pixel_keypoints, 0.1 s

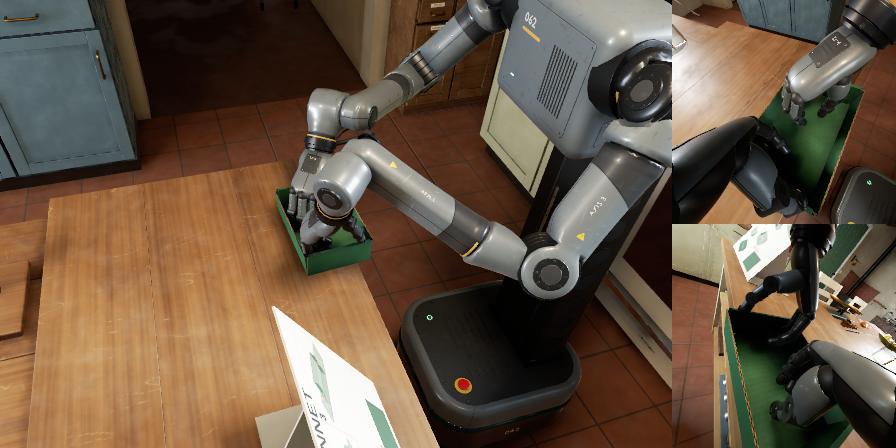R -36 -16 1135, 5 75 66, -44 61 -66, 23, tips 17 27 123, 25 67 125, 6 65 124, -14 67 121. L 8 34 1045, 47 49 74, 88 -15 -46, 56, tips 20 -6 123, 26 -78 124, 6 -79 125, -15 -76 122. Base. Camera 799, 3 -72 -70

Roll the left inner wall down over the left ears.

R475427515487482519475507512t498490501i500501500m500508505r500500501 L472486510517531512490535507t497488500i500501500m500501500r500502499 B500500500
